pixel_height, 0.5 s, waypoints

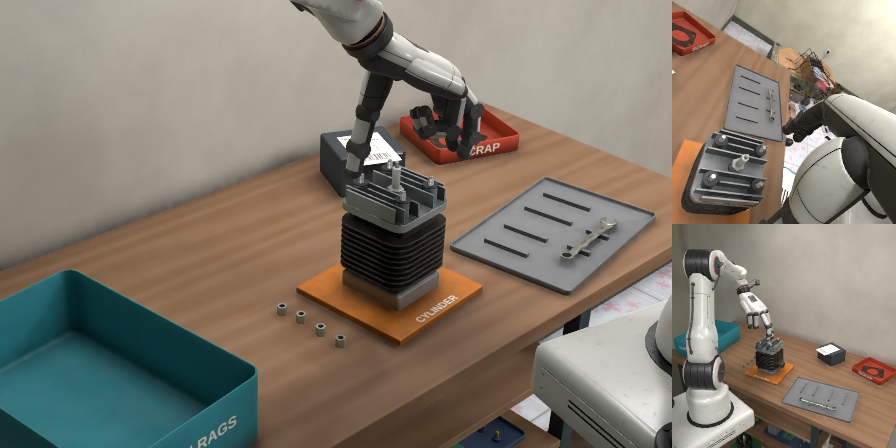R 112 651 1350, 1 100 0, 88 -1 47, 136, tips 21 -15 175, 34 149 177, 9 149 178, -14 57 94, -30 55 85. Base. Camera 904, 1 49 87, 100 -2 0

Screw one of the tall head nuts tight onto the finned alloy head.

R355155251500496500469t500521501i500480501m500481500r500500500l501500499 B500500500
